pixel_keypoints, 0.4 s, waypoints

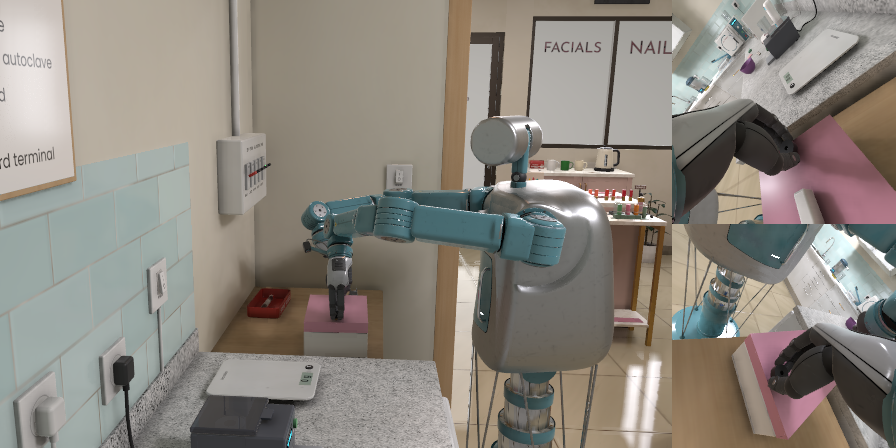R 9 184 1710, -1 98 20, 55 17 -81, 18, tips 15 30 124, 21 62 125, 4 63 125. L -2 222 1531, -1 98 20, -7 -20 98, 17, tips 16 -30 124, 21 -63 125, 4 -63 125. Base. Camera 1508, 1 -98 -20

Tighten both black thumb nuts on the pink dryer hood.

R503535498502596495501599501t502522492i499487495m500491496 L499562501502629494495632507t501479492i499513496m500508497 B500500500
